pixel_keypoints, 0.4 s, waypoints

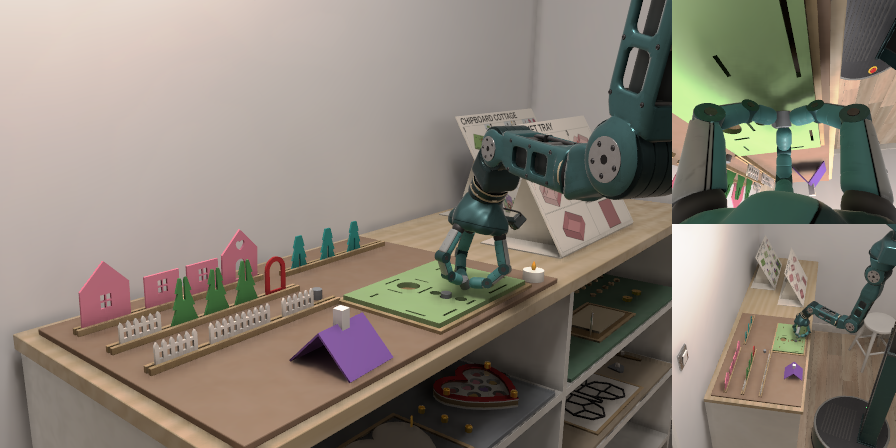R 210 102 1098, -20 97 11, 4 12 -99, 17, tips 0 -18 136, 14 8 136, -14 8 136. Base. Camera 1193, -1 -97 -23

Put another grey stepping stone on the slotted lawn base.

R654488519626587505628589519t500503498i496497497m502497499
